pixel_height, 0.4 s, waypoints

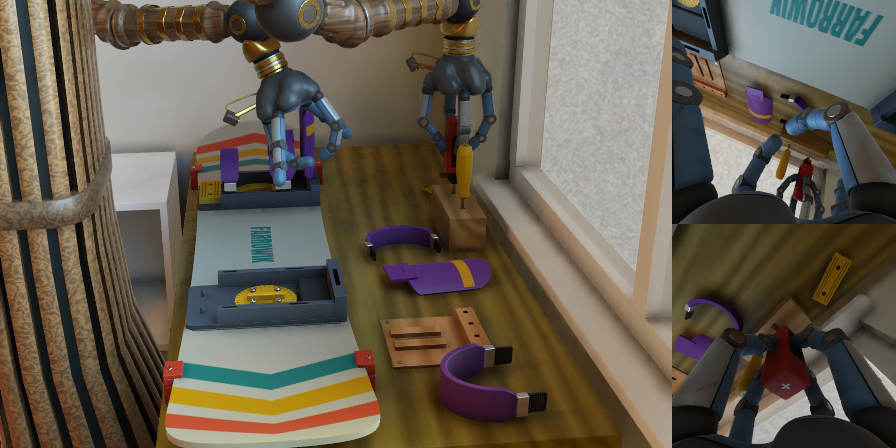R 233 568 1799, 1 100 0, 100 -1 10, 35, tips 0 -25 178, 27 0 178, 0 29 178, -27 1 178. L -35 555 1644, 43 88 -19, -81 47 35, 15, tips 0 17 163, 145 0 158, 0 -17 163, -146 0 158. Base. Camera 743, 0 38 92, 100 1 0

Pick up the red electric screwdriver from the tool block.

R455141178500500500485t500532479i457500468m500456468r543500469 L318162188500500500500t500500500i501500499m500499500r500500500 B500500500
